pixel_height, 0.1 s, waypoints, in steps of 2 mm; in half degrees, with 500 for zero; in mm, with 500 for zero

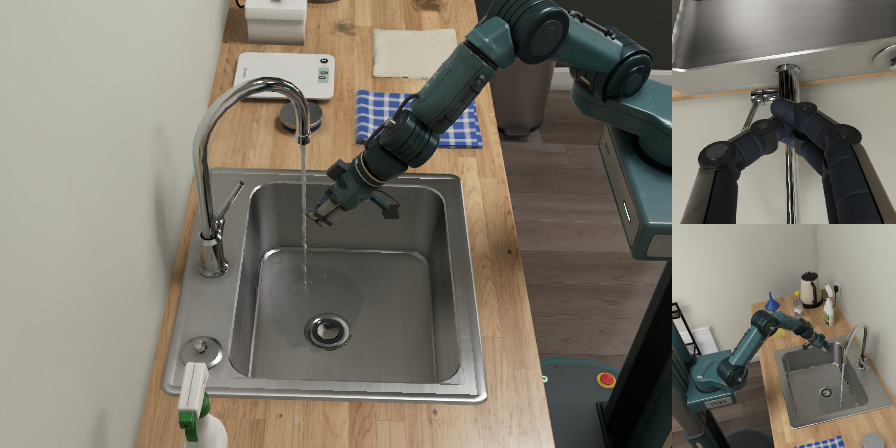R -16 958 997, -60 79 11, -18 0 -98, 0, tips 0 0 119, 10 -2 121, -10 -2 121. Camera 2031, 1 70 71, 100 -2 0

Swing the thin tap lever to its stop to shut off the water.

R314222526500499499501t500495501i500505502m500505502
